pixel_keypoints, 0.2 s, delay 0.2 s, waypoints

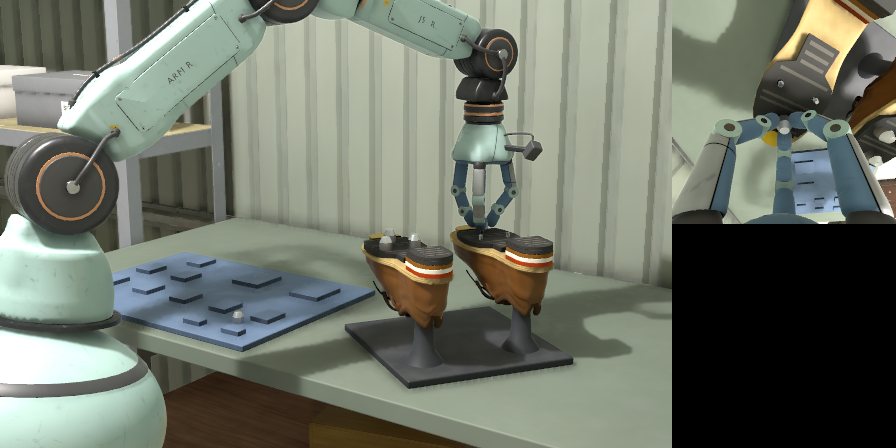R 223 -8 1517, 1 97 22, -97 7 -25, 13, tips 0 -14 145, 13 7 146, -12 7 147. Base. Camera 1295, -1 -97 -23

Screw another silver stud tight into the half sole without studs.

R645378500649493499637494501t500506497i490495495m511494495 B500500500
